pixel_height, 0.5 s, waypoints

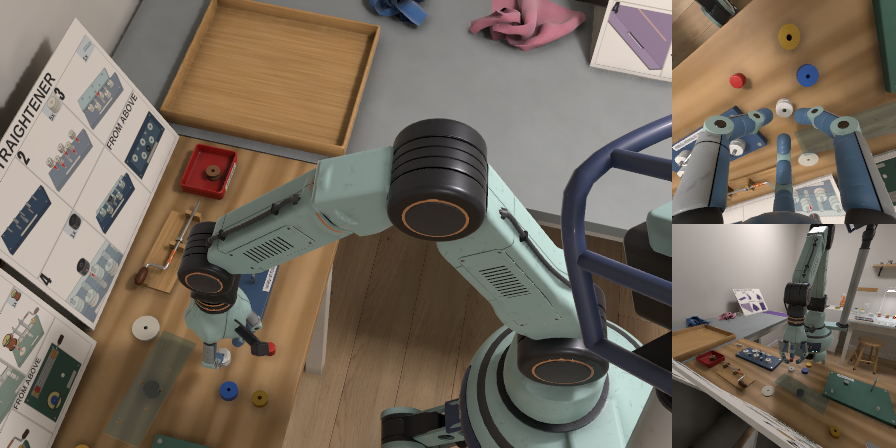R -124 1180 562, -1 100 0, -96 -1 -28, 30, tips 0 -23 146, 19 11 146, -20 11 147. Base. Camera 1242, 4 83 56, 100 -4 0

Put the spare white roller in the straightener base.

R222345053499500500500t500500500i500500500m501499500 B500500500
